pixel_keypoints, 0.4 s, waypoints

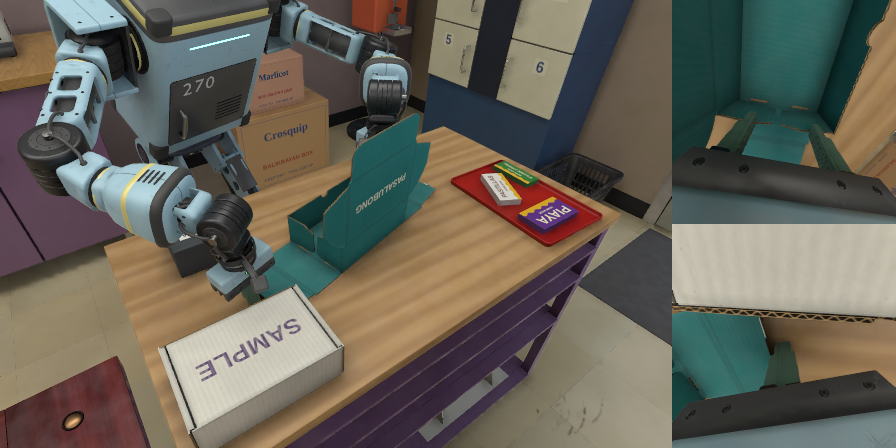R -159 148 791, 8 72 68, -66 55 -51, 0. L 102 -106 990, 0 78 63, -72 -43 54, 73. Base. Camera 624, 0 -78 -63

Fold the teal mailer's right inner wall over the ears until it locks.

R401546484426593495419605497 L543375513525429514556453510 B500500500
